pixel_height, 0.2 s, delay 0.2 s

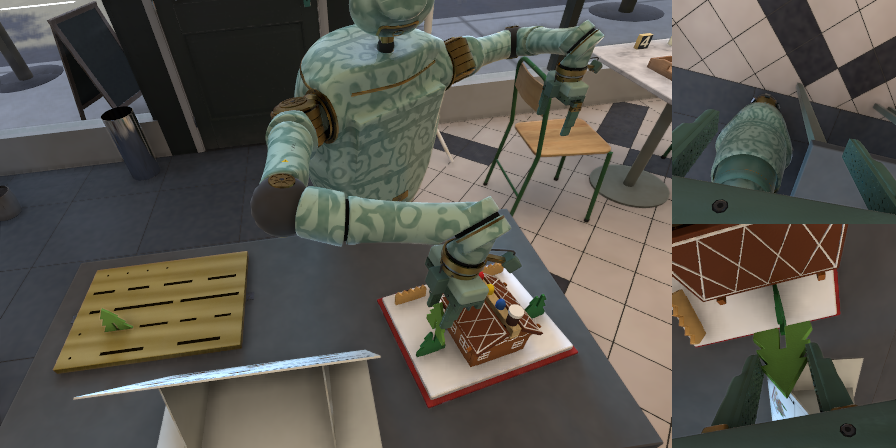R 149 609 399, -15 99 -5, 29 0 -96, 39. L 565 563 970, 0 100 0, 14 0 -99, 110. Base. Camera 763, -5 69 73, 100 7 0

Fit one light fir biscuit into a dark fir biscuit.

R437320121500500500498 L552119200 B500500500
